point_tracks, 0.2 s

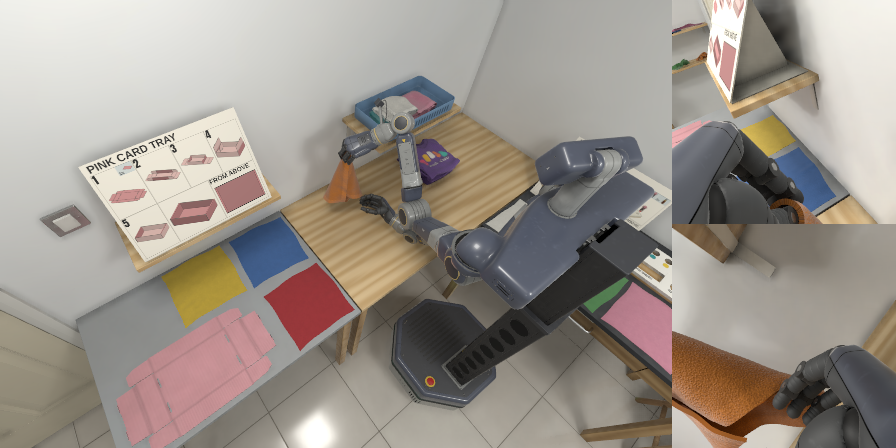R 115 -84 1404, -99 -9 -13, 1 -83 55, 34, tips 15 22 124, 21 71 125, 4 71 125, -13 71 122, -28 74 109. L 31 -252 1210, -38 27 88, 87 -22 44, 0, tips 13 -38 125, 21 -50 126, 4 -50 126, -13 -47 122, -27 -49 110. Base. Camera 1225, 2 -58 -81
0: (390.6, 205.6, 1.419)
1: (362.9, 208.0, 1.389)
2: (362.4, 197.6, 1.419)
3: (0.015, 0.022, 0.124)
4: (0.021, 0.071, 0.125)
5: (0.004, 0.071, 0.125)
6: (-0.013, 0.071, 0.122)
7: (-0.028, 0.074, 0.109)
10: (358.4, 135.6, 1.104)
11: (346.1, 152.1, 1.214)
12: (341.3, 152.8, 1.206)
13: (0.013, -0.038, 0.125)
14: (0.021, -0.050, 0.126)
15: (0.004, -0.050, 0.126)
16: (-0.013, -0.047, 0.122)
17: (-0.027, -0.049, 0.110)
base: (0.000, 0.000, 0.000)

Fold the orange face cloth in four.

0: (385.8, 205.5, 1.417)
1: (358.1, 207.3, 1.385)
2: (357.8, 196.9, 1.415)
4: (0.021, 0.072, 0.125)
10: (358.6, 135.6, 1.104)
11: (346.2, 152.0, 1.214)
12: (341.4, 152.8, 1.205)
13: (0.017, -0.058, 0.117)
14: (0.020, -0.038, 0.121)
15: (0.004, -0.045, 0.123)
